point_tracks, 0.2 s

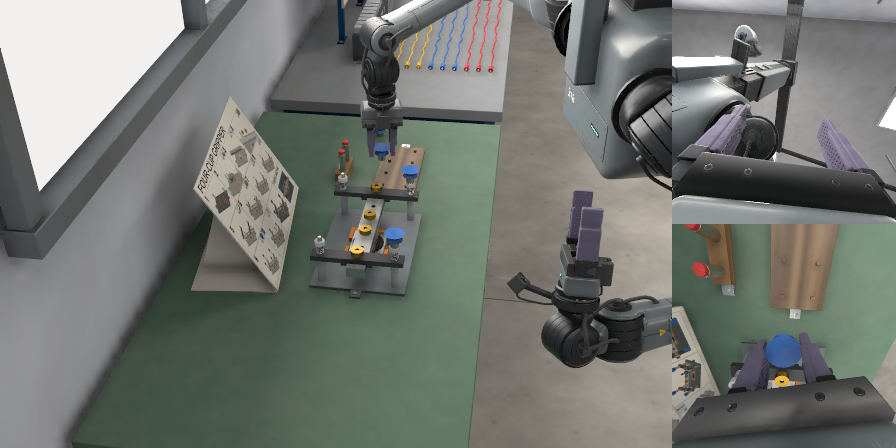R 110 -179 2126, 4 83 56, 100 -6 2, 40. L 364 -25 1277, 4 -96 -28, -14 27 -95, 94. Base. Camera 1191, -4 -83 -56
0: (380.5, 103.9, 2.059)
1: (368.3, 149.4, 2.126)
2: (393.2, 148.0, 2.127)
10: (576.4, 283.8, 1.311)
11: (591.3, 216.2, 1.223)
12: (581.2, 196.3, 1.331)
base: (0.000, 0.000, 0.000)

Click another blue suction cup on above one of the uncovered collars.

0: (363.8, 101.9, 2.021)
1: (354.4, 148.7, 2.086)
2: (375.3, 146.6, 2.090)
